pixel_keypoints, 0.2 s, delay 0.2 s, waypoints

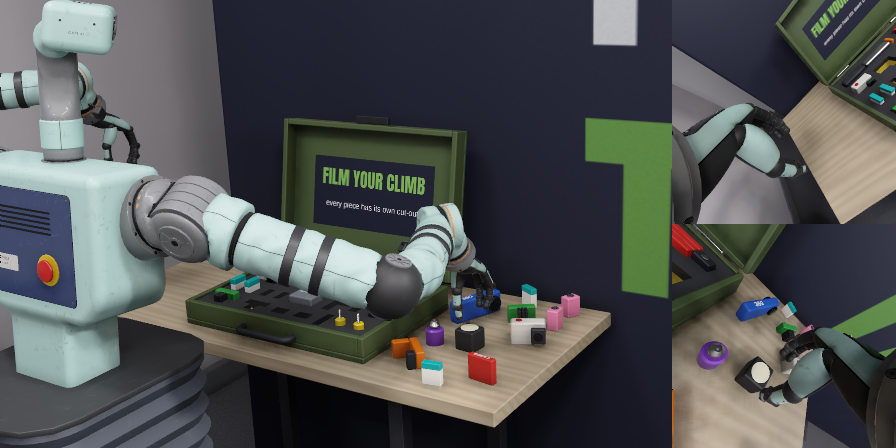R 240 149 1888, 6 96 29, 68 -25 69, 53, tips 13 7 105, 18 72 105, 3 72 105. L -434 -125 2150, 6 96 28, -59 26 -76, 44, tips 13 -11 105, 18 -68 106, 3 -68 106. Base. Camera 780, -6 -96 -29

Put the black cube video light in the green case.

R630544506619648507644629506t500500500i500500500m500500500 L279320500274412499299401501t500500500i500500500m500500500 B500500501
